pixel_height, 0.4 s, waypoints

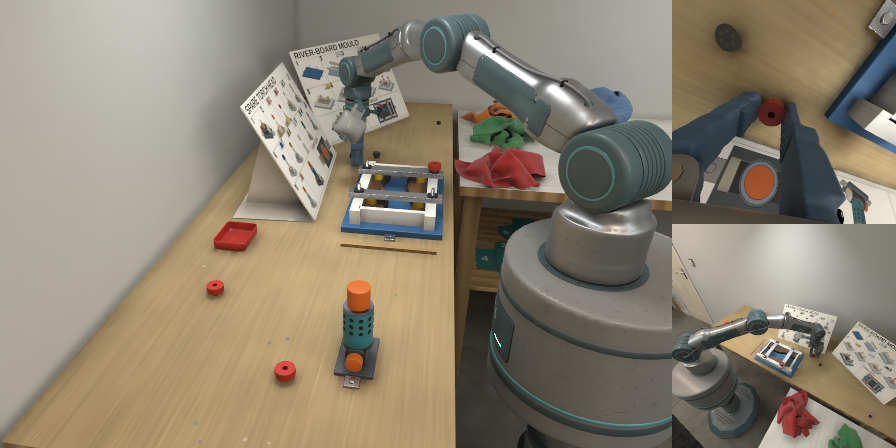R 55 580 1431, 1 100 0, 1 0 -100, 30. Base. Camera 598, 0 48 88, 100 0 0

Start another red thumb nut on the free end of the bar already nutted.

R359148065501457500470 B500500500
